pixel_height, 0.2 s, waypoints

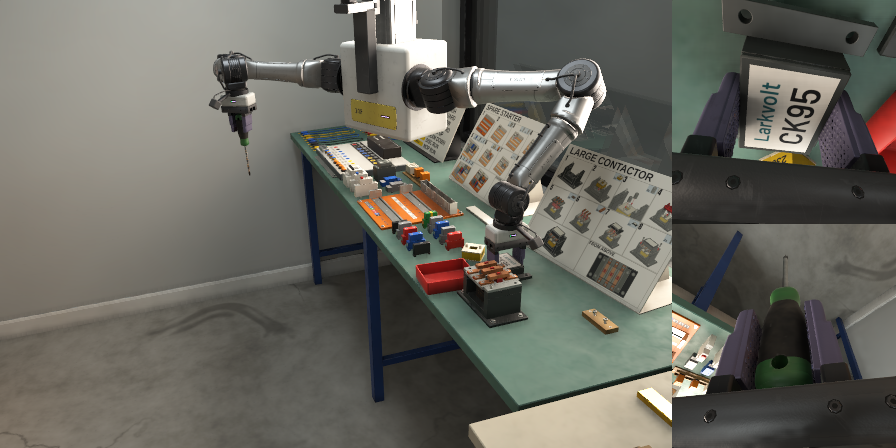R -324 448 1811, 0 100 0, -92 0 38, 31. L 380 726 1344, 0 100 0, -96 0 -26, 57. Base. Camera 763, -3 40 92, 100 7 0

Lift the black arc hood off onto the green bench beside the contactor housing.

R241126315500500500469 L504264027499501500510 B500500500
